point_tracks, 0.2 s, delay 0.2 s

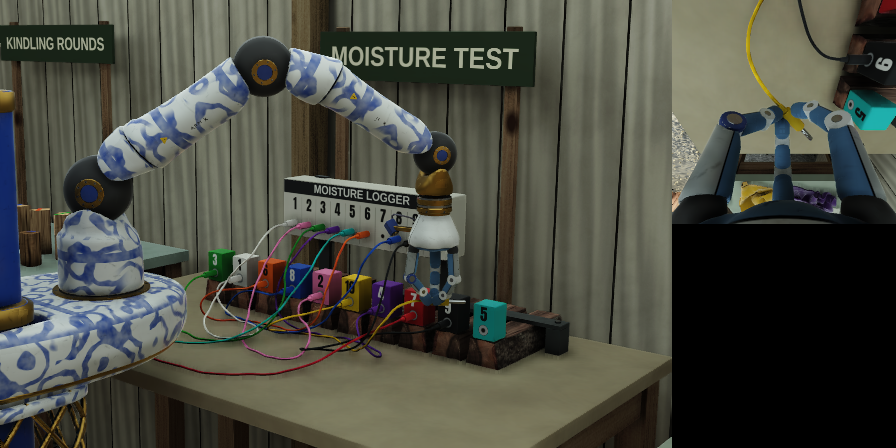R 169 128 1725, 1 98 17, 93 -7 35, 7, tips 0 -10 145, 15 9 147, -8 2 143. Base. Camera 1364, 1 -98 -18
0: (433.1, 228.7, 1.704)
1: (425.2, 297.5, 1.720)
2: (439.4, 296.0, 1.730)
3: (0.000, -0.010, 0.145)
4: (0.015, 0.009, 0.147)
5: (-0.008, 0.002, 0.143)
base: (0.000, 0.000, 0.000)

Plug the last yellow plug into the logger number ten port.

0: (419.0, 206.0, 1.747)
1: (413.8, 273.4, 1.762)
2: (422.1, 271.8, 1.774)
3: (0.000, -0.002, 0.141)
4: (0.000, 0.000, 0.138)
5: (0.002, -0.001, 0.138)
